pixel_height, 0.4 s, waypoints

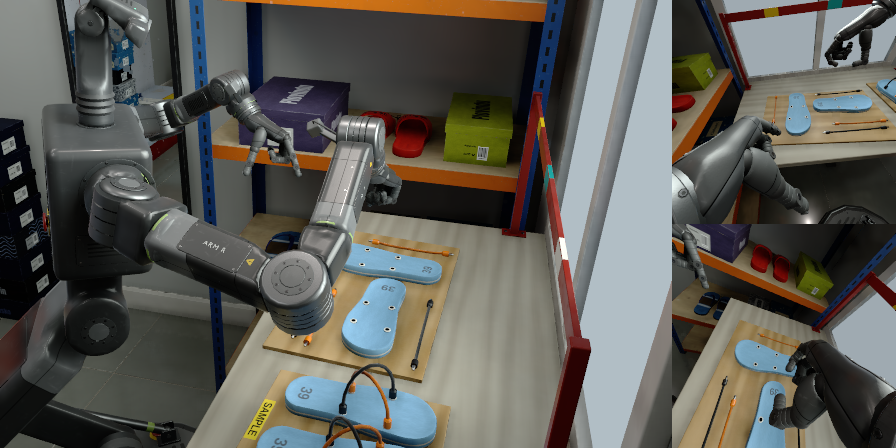R 69 555 1143, -14 99 8, 54 0 84, 22, tips 16 20 107, 17 71 108, 6 43 75, -10 41 66, -21 39 60. L -128 578 1388, 1 87 -50, -100 0 -2, 72, tips 15 12 123, 15 -105 124, 6 -43 74, -10 -40 66, -22 -39 59. Base. Camera 766, 1 45 89, 100 -3 0

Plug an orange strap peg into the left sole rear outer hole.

R370208184506494509495t500503499i501493499m500500497r500500498l500500498 L272171188t500500500i500500501m500500500r500500500l500500500 B500500500
